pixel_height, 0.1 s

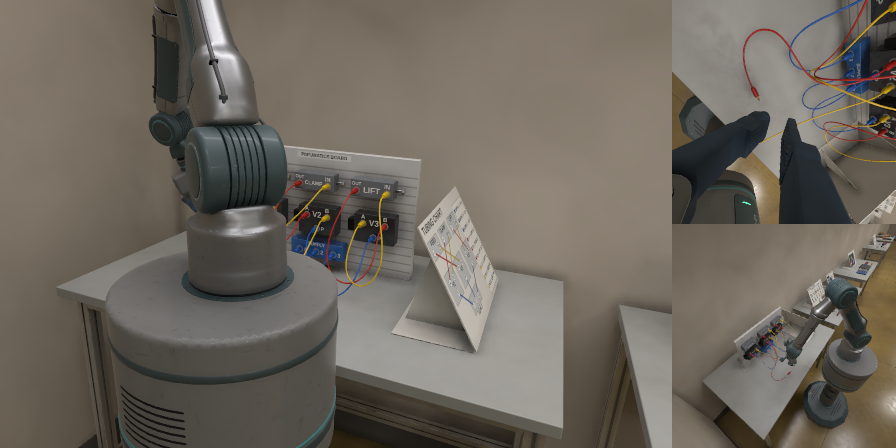R -257 367 1138, 39 91 15, 84 -41 35, 19. Base. Camera 593, 1 31 95, 100 -3 0

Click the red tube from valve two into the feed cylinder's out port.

R221218228500472499500 B500500500
